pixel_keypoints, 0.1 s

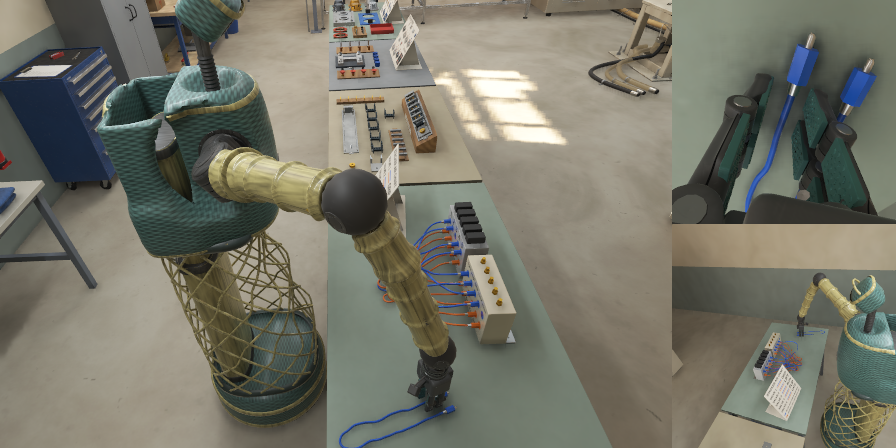R 258 477 1155, 6 76 65, 35 59 -73, 28. Base. Camera 1141, -5 -76 -65

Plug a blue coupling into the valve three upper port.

R600721502593743502602767502
